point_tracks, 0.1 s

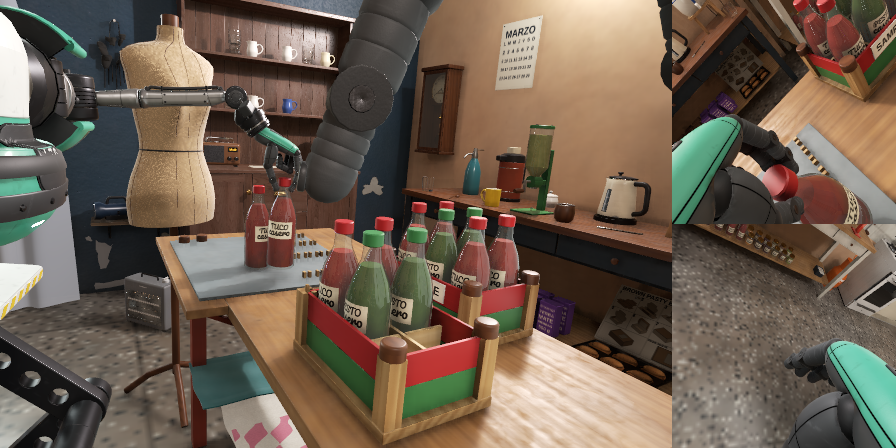R 57 -14 121, -7 97 21, 100 7 -3, 96, tips 15 -12 123, 21 106 124, 4 106 125, -13 107 122, -28 104 102. L -123 -89 1018, -3 98 21, -97 2 -23, 19, tips 15 -30 124, 25 -64 125, 5 -65 125, -10 -42 57, -22 -42 51. Base. Camera 368, 6 -98 -21
0: (630.1, -369.6, 0.096)
1: (332.4, 159.5, 0.123)
2: (752.7, 189.1, 0.120)
3: (0.015, -0.012, 0.123)
4: (0.021, 0.106, 0.124)
5: (0.004, 0.106, 0.125)
6: (-0.013, 0.107, 0.122)
7: (-0.028, 0.104, 0.102)
10: (282.8, 132.7, 0.993)
11: (274.2, 185.0, 1.013)
12: (291.0, 185.0, 1.022)
13: (0.015, -0.030, 0.124)
14: (0.025, -0.064, 0.125)
15: (0.005, -0.065, 0.125)
16: (-0.010, -0.042, 0.057)
17: (-0.022, -0.042, 0.051)
base: (0.000, 0.000, 0.000)

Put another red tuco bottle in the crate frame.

0: (632.3, -373.2, 0.095)
1: (331.6, 160.9, 0.122)
2: (754.9, 190.9, 0.119)
10: (289.2, 112.7, 0.960)
11: (283.5, 167.2, 0.983)
12: (294.1, 167.4, 0.987)
13: (0.018, -0.059, 0.111)
14: (0.022, -0.048, 0.119)
15: (0.005, -0.050, 0.118)
16: (-0.011, -0.043, 0.056)
17: (-0.021, -0.041, 0.051)
